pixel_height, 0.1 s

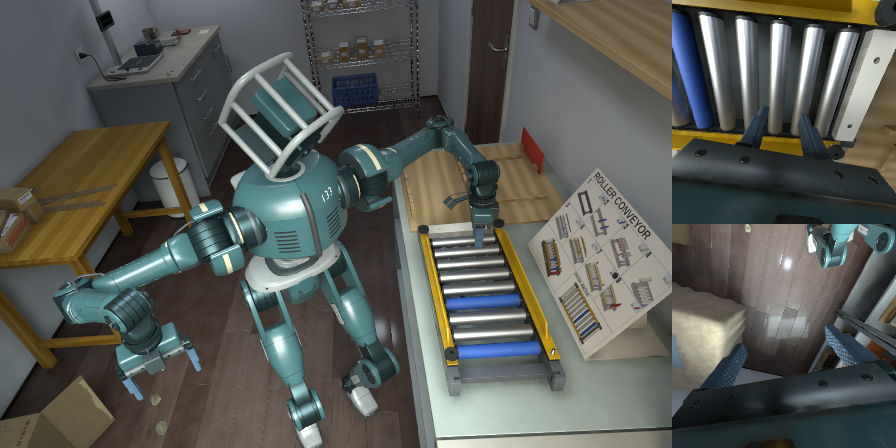R -438 770 540, 0 100 0, 87 0 49, 110. L 298 839 973, -1 100 -1, 16 1 99, 42. Base. Camera 972, -7 61 79, 99 12 0

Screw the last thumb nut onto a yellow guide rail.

R167377202 L480222132500479500501 B500500500
